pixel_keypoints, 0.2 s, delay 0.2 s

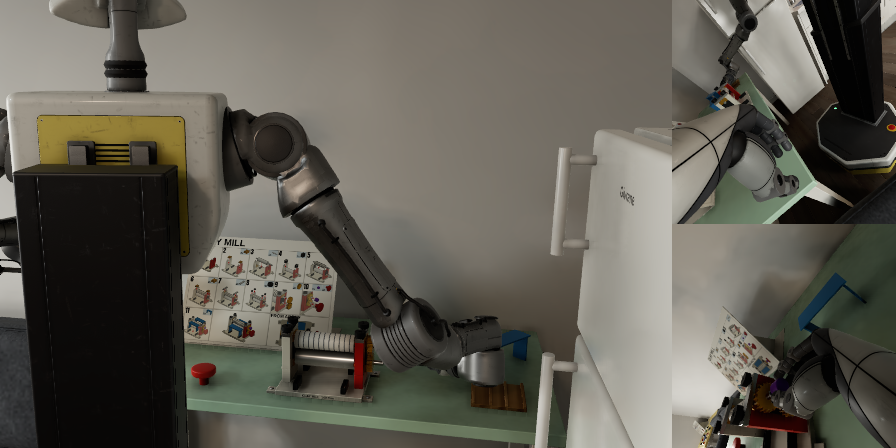R 129 282 1544, -98 -5 17, 16 10 98, 13, tips 16 36 134, 26 66 135, 6 65 135, -11 46 60. L -618 249 1523, -1 98 21, -95 -7 31, 36, tips 14 -25 134, 26 -77 136, 6 -77 135, -11 -43 71. Base. Camera 707, 1 -98 -21

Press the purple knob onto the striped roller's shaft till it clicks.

R604690498551682502552681495t498521493i498487495m500490496r500499501 L224586500217660501239664499t500500500r500499499
